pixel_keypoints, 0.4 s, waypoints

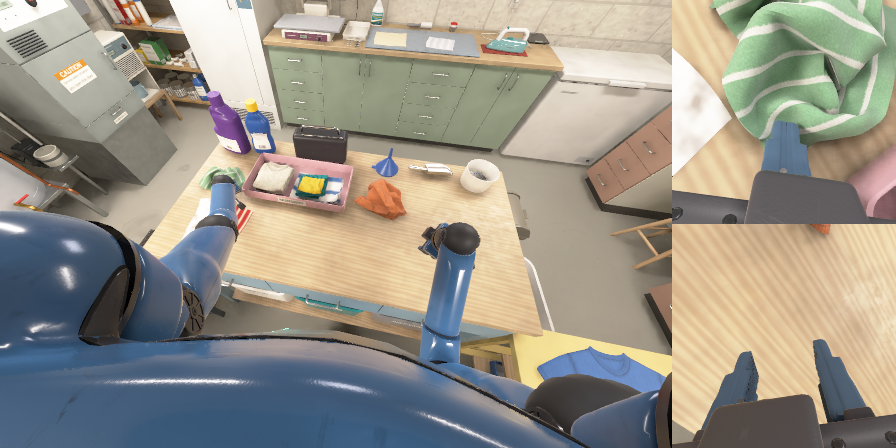R 301 60 728, 10 12 99, 62 -78 3, 51. L -487 -136 1023, -35 3 94, 80 -51 31, 0. Base. Camera 816, 0 -53 -85

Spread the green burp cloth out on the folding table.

R605523501 L390448501399451506388459496 B500500500
